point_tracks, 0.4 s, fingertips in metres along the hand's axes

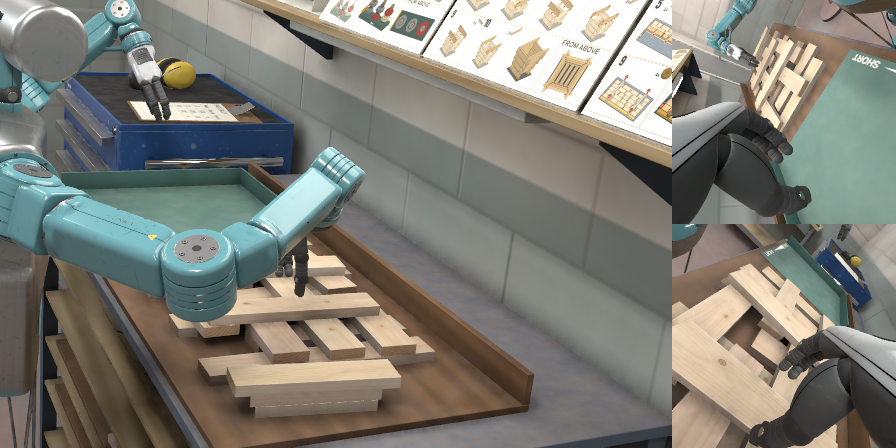R -71 86 1640, -9 95 30, -36 -31 88, 68, tips 15 5 124, 21 88 125, 4 88 126. L -380 -237 2196, 22 87 43, -42 -32 85, 40, tips 15 -19 124, 21 -74 125, 4 -75 125. Base. Camera 696, 10 -95 -31
0: (296.3, 204.7, 1.605)
1: (299.1, 287.2, 1.602)
2: (281.5, 267.4, 1.679)
3 thumb: (0.015, 0.005, 0.124)
4 index: (0.021, 0.088, 0.125)
5 middle: (0.004, 0.088, 0.126)
10: (139.1, 58.0, 2.144)
11: (152.3, 108.2, 2.221)
12: (160.0, 114.5, 2.170)
13 thumb: (0.015, -0.019, 0.124)
14 index: (0.021, -0.074, 0.125)
15 middle: (0.004, -0.075, 0.125)
base: (0.000, 0.000, 0.000)

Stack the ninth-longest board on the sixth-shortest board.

0: (297.4, 221.7, 1.615)
1: (300.1, 303.7, 1.612)
2: (282.6, 283.2, 1.689)
10: (139.0, 58.0, 2.144)
11: (152.2, 108.2, 2.221)
12: (160.0, 114.6, 2.170)
13 thumb: (0.016, -0.019, 0.124)
